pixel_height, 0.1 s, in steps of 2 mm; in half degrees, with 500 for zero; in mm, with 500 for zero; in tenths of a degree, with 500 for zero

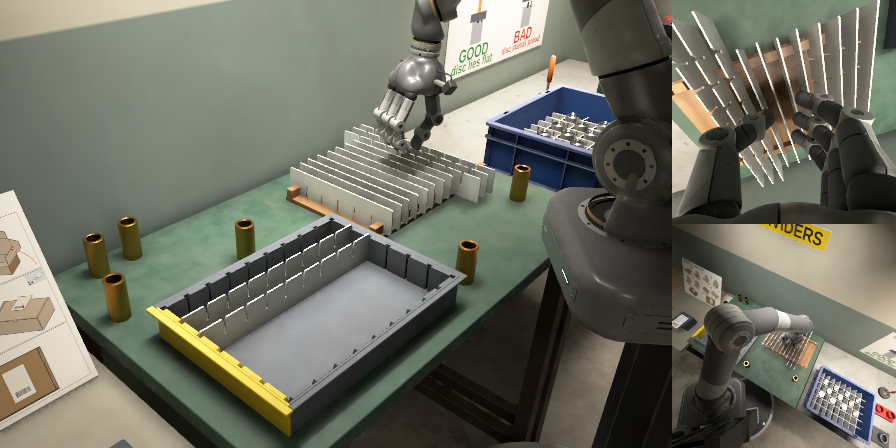R 159 524 1242, -12 99 -7, -87 -14 -47, 23, tips 0 -25 176, 30 22 178, 0 22 178, -30 23 178. Base. Camera 1501, 1 51 86, 100 -2 0

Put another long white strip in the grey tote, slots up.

R415131488501484500501t500499500i500500500m500500500r500500500 B500500500
